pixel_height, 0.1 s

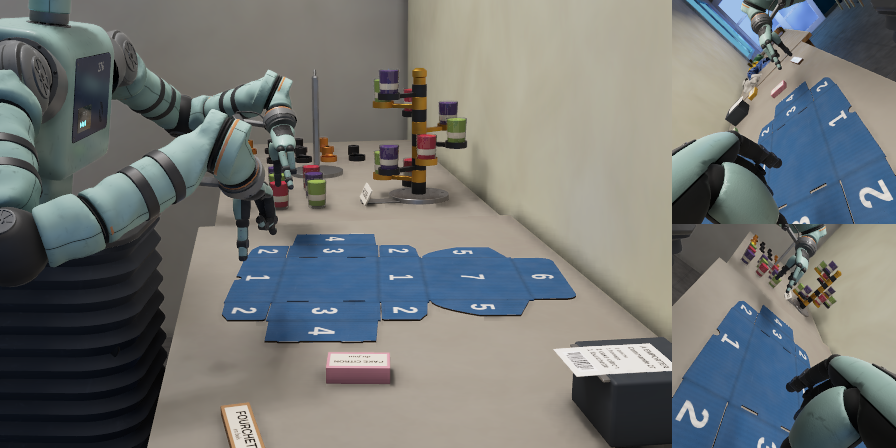R -118 337 1237, 5 99 13, 37 -14 92, 60, tips 13 -11 103, 13 88 104, 5 36 65. L -104 337 1655, 4 99 -14, -31 14 94, 60, tips 13 11 103, 13 -88 104, 5 -37 62. Base. Camera 464, 0 25 97, 100 2 0

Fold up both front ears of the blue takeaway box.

R257243122500499500489t500509500i500490496m500500498 L283185122500500500489t500491500i500510496m500500500 B500500500
